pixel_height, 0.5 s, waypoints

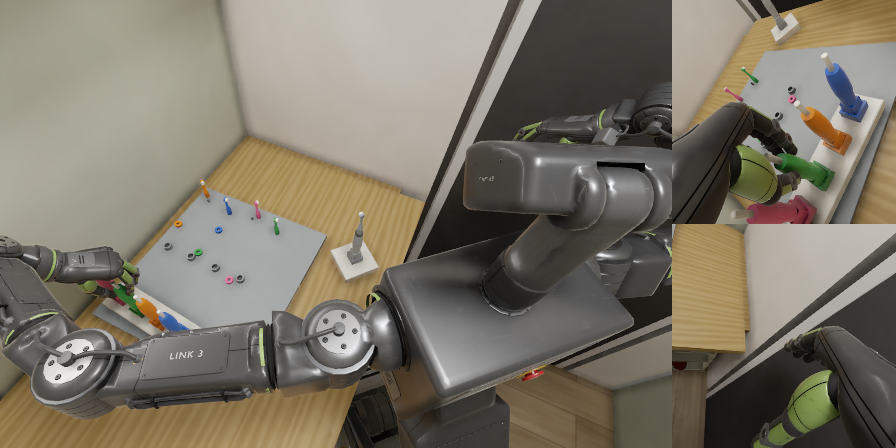R 458 497 536, 0 100 1, -57 0 82, 96, tips 15 -12 123, 21 106 124, 4 106 125, -13 107 122, -28 104 102. L -429 691 308, 0 100 0, -87 0 -48, 16, tips 15 -30 124, 24 -59 126, 6 -62 126, -10 -43 56, -22 -42 51. Base. Camera 848, 4 81 58, 100 -5 0

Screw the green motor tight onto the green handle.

R535162350 L120289157500433501515t501505500i500490500m500493500r500503508l501502507
